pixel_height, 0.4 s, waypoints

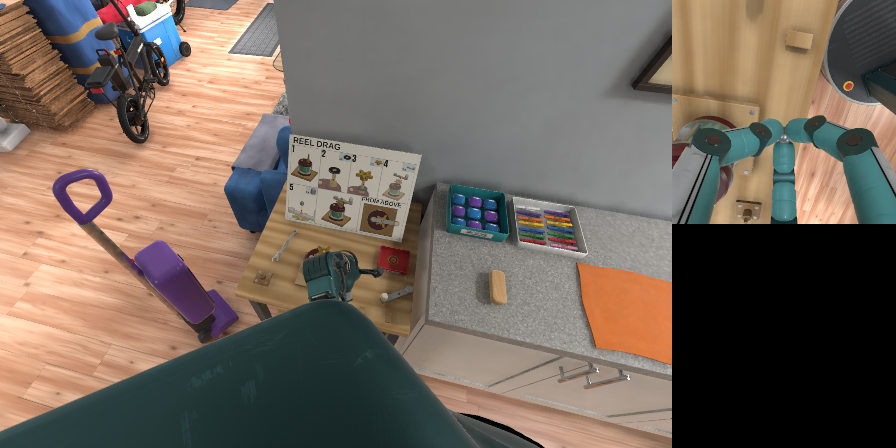R 11 792 351, 0 100 0, -56 0 -83, 6, tips 0 -10 152, 9 5 152, -11 7 152. Base. Head 66 54. Camera 898, 0 81 59, 100 0 0

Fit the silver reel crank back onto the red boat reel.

R337278150500495499494t500504497i494497496m506496497
